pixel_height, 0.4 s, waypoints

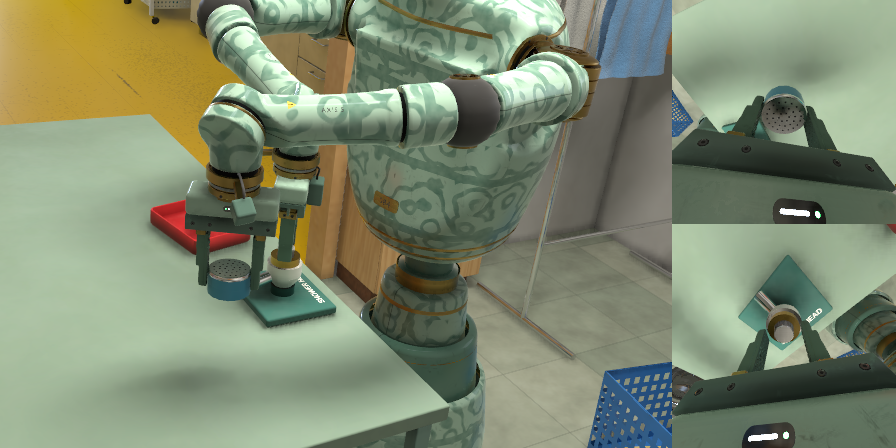R -6 626 1220, -1 100 -1, 5 1 100, 46. L -74 572 1012, 1 100 0, -100 1 1, 55. Camera 722, 5 43 90, 99 -11 0

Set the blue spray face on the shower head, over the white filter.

R286223131500500500500 L229275150500500500490
